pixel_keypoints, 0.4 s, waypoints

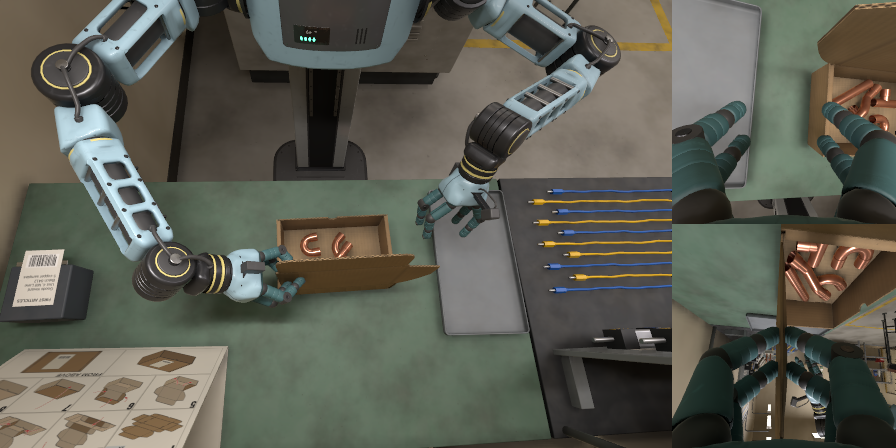R -80 98 612, 72 14 68, -16 -92 36, 0, tips 19 -9 127, 19 6 129, -19 7 125, -19 -11 127. L 218 4 680, -18 68 71, -96 3 -27, 68, tips 19 42 131, 19 -42 131, -19 -42 131, -19 42 131. Base. Camera 795, 6 -31 -95

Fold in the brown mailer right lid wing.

R396575500457586500456570500t500520489i500463466m500472478r500530480 L662462458623552420641519480i500500500m500499501r500501500 B500500500
